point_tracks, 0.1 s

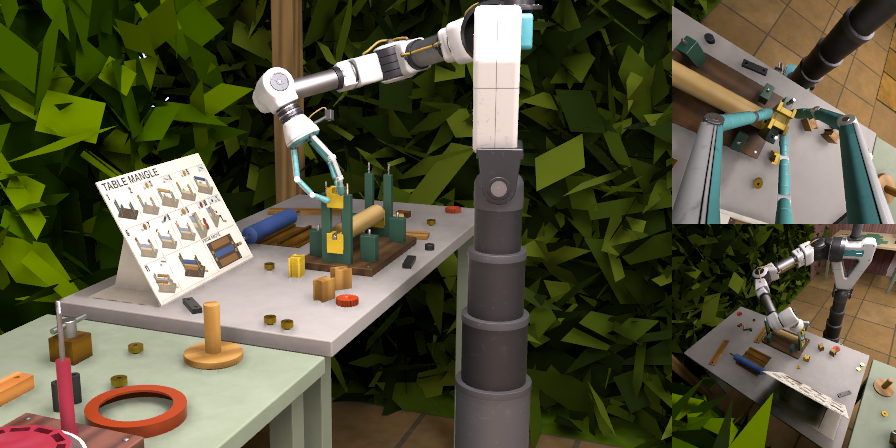R -2 -70 2184, 49 87 -2, -40 20 -90, 33, tips 0 -25 199, 19 11 199, -19 11 199. Base. Camera 634, -1 -97 -24
0: (309.1, 148.9, 2.187)
1: (338.5, 191.3, 2.208)
2: (329.5, 195.1, 2.160)
3: (0.000, -0.025, 0.199)
4: (0.019, 0.011, 0.199)
5: (-0.019, 0.011, 0.199)
base: (0.000, 0.000, 0.000)

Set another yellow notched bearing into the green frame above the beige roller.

0: (309.1, 165.9, 2.196)
1: (337.1, 208.7, 2.210)
2: (330.6, 211.7, 2.176)
3: (0.000, -0.013, 0.196)
4: (0.012, 0.001, 0.196)
5: (-0.013, 0.003, 0.197)
